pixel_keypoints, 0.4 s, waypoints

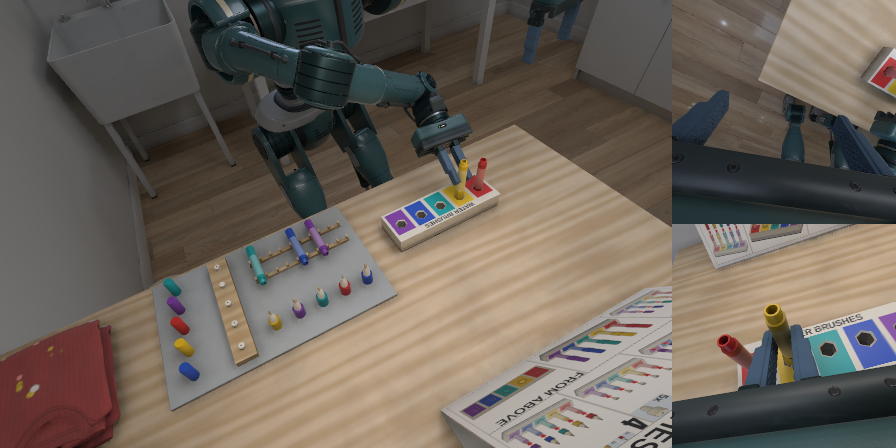R 255 -97 767, 37 91 -20, -93 35 -12, 16. L 425 -361 757, 14 64 75, -77 55 -32, 110. Base. Camera 640, -14 -64 -75

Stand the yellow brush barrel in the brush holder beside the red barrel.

R598365520627435520616442521 L727137500 B500500500
